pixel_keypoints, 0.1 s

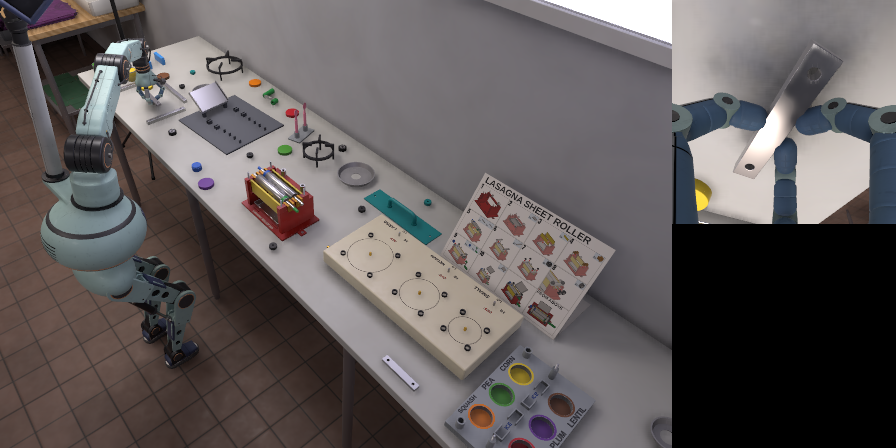R -819 -547 2349, 1 72 70, -78 44 -44, 22, tips 0 -23 132, 14 10 132, -15 10 131. Base. Camera 1250, 0 -72 -69

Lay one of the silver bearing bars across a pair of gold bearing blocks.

R309266482319303481312305485t500504498i499496498m501496498 B500500500
